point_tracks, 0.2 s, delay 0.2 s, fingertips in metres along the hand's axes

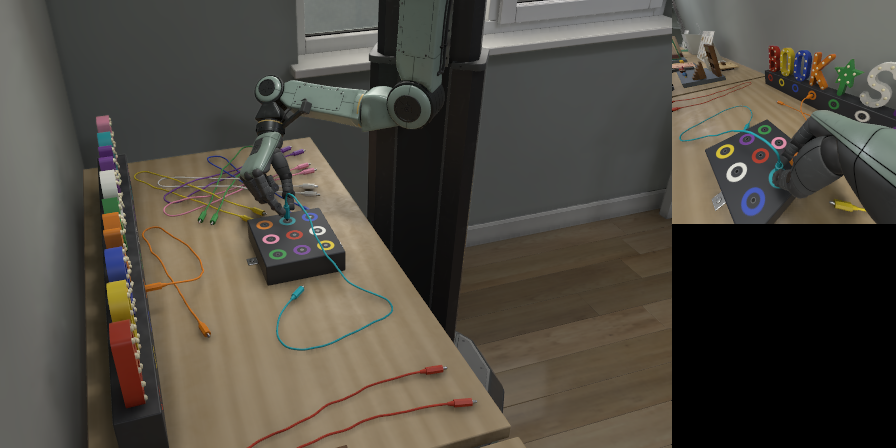R -114 -40 1474, 42 89 17, -66 43 -62, 0, tips 19 42 149, 21 70 151, 8 54 76, -14 51 68. Base. Camera 840, -1 -85 -53
0: (259.0, 155.3, 1.454)
1: (286.2, 203.0, 1.481)
2: (279.7, 206.8, 1.468)
3 thumb: (0.019, 0.042, 0.149)
4 index: (0.021, 0.070, 0.151)
5 middle: (0.008, 0.054, 0.076)
6 ring: (-0.014, 0.051, 0.068)
base: (0.000, 0.000, 0.000)

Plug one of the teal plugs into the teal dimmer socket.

0: (259.2, 157.5, 1.457)
1: (286.5, 205.0, 1.484)
2: (279.9, 208.9, 1.471)
3 thumb: (0.020, 0.053, 0.146)
4 index: (0.023, 0.059, 0.148)
